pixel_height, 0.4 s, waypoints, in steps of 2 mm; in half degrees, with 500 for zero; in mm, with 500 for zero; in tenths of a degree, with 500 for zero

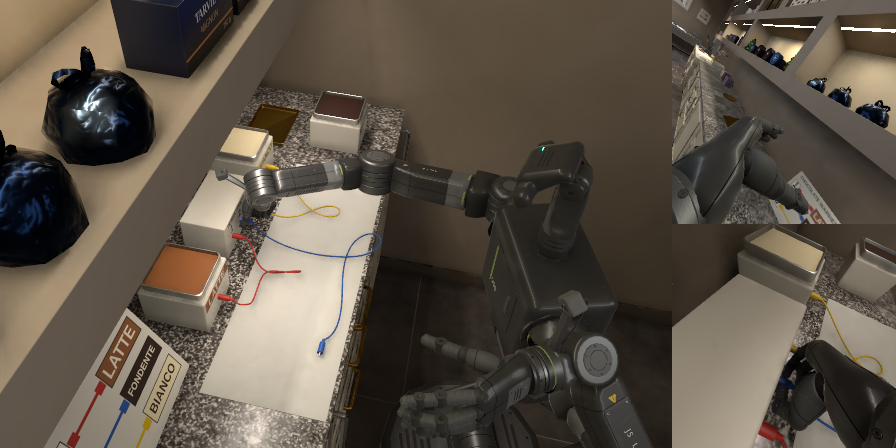R -193 1108 1087, -33 93 -14, 21 22 95, 5, tips 18 32 106, 18 60 108, 6 45 63, -9 43 56, -22 41 51. L 137 649 381, -94 16 31, 34 21 92, 96, tips 15 12 123, 21 -106 124, 4 -106 125, -13 -107 122, -28 -104 102. Base. Camera 2046, 3 71 70, 100 -4 0

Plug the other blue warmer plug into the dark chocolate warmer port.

R263222485500489502508t499495501i499507500m500499508r500499506l501498506 L420370698500500500500 B500500500
